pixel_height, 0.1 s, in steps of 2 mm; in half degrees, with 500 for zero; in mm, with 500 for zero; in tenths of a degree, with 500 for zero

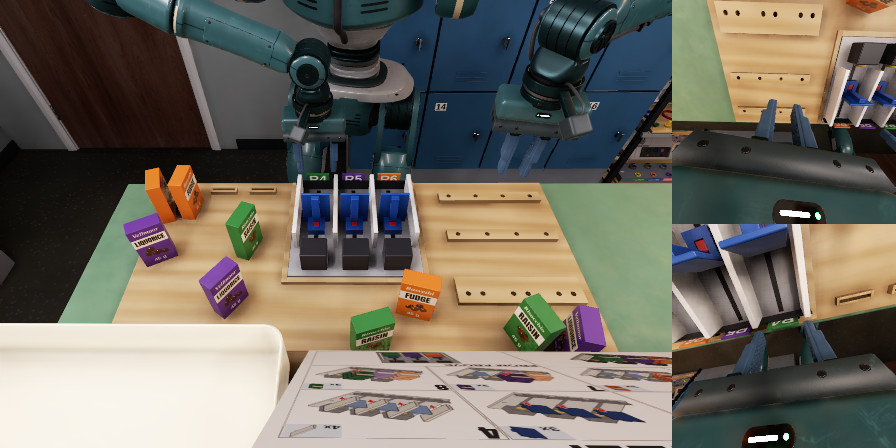R -44 514 592, 0 100 0, -100 0 1, 54. L 270 403 457, 0 100 0, -98 0 21, 21. Base. Camera 1447, -1 76 65, 100 1 0

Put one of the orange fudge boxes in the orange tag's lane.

R305152483500514500500 L513165522 B500500500
